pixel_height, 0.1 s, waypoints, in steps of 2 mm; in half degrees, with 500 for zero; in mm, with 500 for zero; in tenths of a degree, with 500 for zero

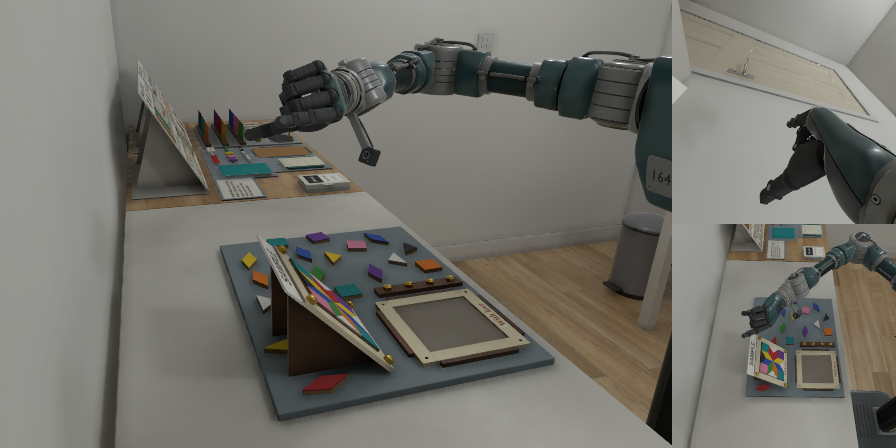R -79 138 663, -83 22 -50, 43 -32 -85, 72, tips 15 -12 123, 15 106 124, 6 44 75, -10 40 66, -21 39 60. Base. Camera 1287, 1 37 93, 100 -2 0

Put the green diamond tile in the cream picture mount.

R261154554496513470499t500500500i501500500m500500501r500500501l500499501 B500501500
